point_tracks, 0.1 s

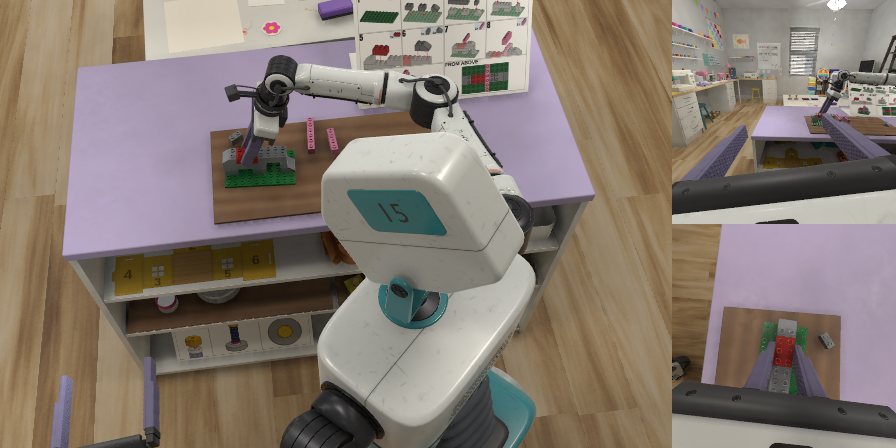R -197 -158 1647, -35 51 78, -5 -85 53, 31. L -362 241 1172, -14 -78 60, 97 -23 -6, 128. Base. Camera 2182, -1 -53 -85
0: (261.2, 118.5, 1.553)
1: (246.4, 161.1, 1.634)
2: (246.7, 143.1, 1.661)
10: (103.6, 448.3, 1.100)
11: (151.7, 365.1, 1.168)
12: (62.9, 384.9, 1.177)
base: (0.000, 0.000, 0.000)

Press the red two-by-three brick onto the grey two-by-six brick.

0: (260.9, 120.7, 1.560)
1: (246.8, 165.2, 1.638)
2: (247.1, 143.3, 1.670)
10: (102.9, 447.2, 1.101)
11: (151.0, 364.2, 1.169)
12: (62.3, 384.1, 1.179)
